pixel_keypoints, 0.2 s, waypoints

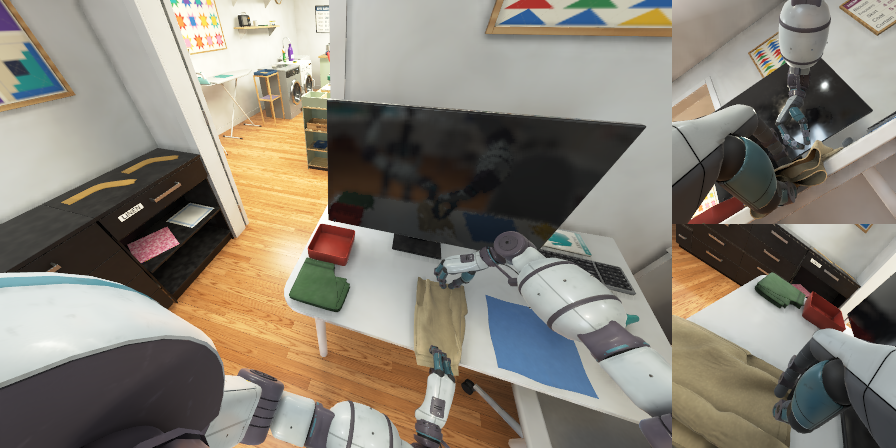R 414 222 827, 0 74 68, -94 -23 25, 5, tips 21 45 153, 30 70 154, 6 70 154. L 314 428 704, 28 -22 93, -16 95 27, 20, tips 22 -39 154, 29 -78 155, 6 -80 155. Base. Head 25 43. Camera 1080, 0 -73 -68

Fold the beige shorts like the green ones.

Rt500500500i500500500m500500499 L606755497598707496600695500t500496500i500506500m500505500 B500500500
